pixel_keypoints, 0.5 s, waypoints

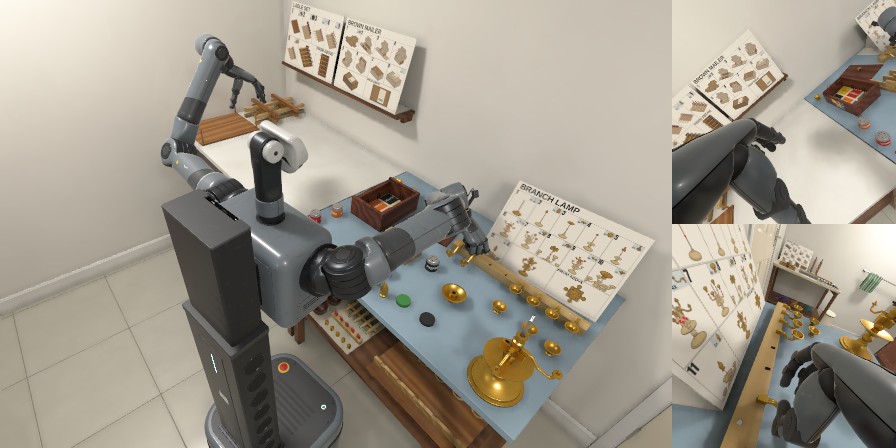R 485 89 1336, 15 67 73, 45 61 -65, 7, tips 17 30 108, 25 63 109, 6 44 75, -13 40 67. L -317 -439 1364, -4 77 64, -81 34 -47, 96, tips 17 13 122, 29 -106 123, 6 -107 125, -18 -107 121. Base. Camera 966, 5 -77 -63

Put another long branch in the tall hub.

R641514525635543521638548526t500500500i500499500m500500500r500500500 L408266500396322499426312500 B500500500
